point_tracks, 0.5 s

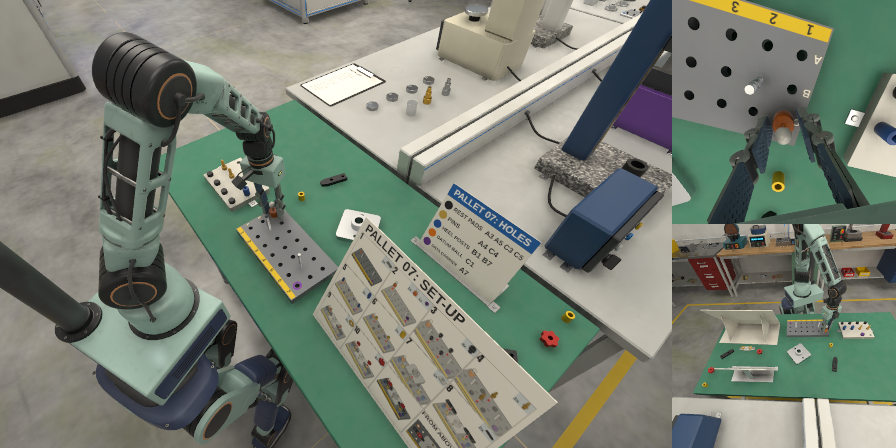R -184 -45 1009, 2 64 77, -93 -27 25, 35. Base. Camera 1655, -2 -64 -77
0: (264.6, 177.2, 0.916)
1: (280.2, 210.1, 1.002)
2: (263.6, 205.2, 1.016)
base: (0.000, 0.000, 0.000)

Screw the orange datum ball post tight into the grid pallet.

0: (264.7, 177.4, 0.917)
1: (275.0, 208.8, 1.007)
2: (268.9, 207.0, 1.012)
